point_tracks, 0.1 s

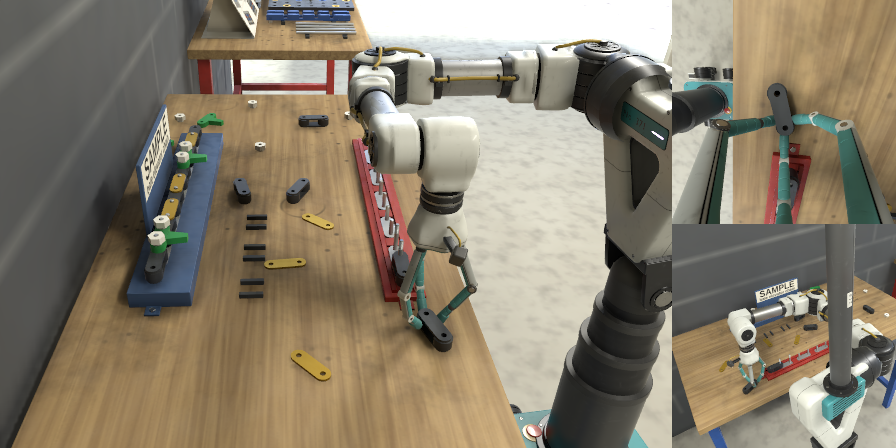R 142 145 992, -2 85 53, -95 -18 26, 22, tips 0 -16 199, 17 10 199, -15 9 199. Base. Camera 666, 3 -85 -53
0: (433.7, 252.2, 0.928)
1: (439.4, 318.5, 0.986)
2: (412.7, 312.5, 0.997)
3: (0.000, -0.016, 0.199)
4: (0.017, 0.010, 0.199)
5: (-0.015, 0.009, 0.199)
base: (0.000, 0.000, 0.000)

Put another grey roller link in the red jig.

0: (432.8, 232.0, 0.925)
1: (433.9, 298.8, 0.984)
2: (416.7, 294.9, 0.992)
3: (0.000, -0.003, 0.195)
4: (-0.001, 0.000, 0.192)
5: (0.002, -0.001, 0.192)
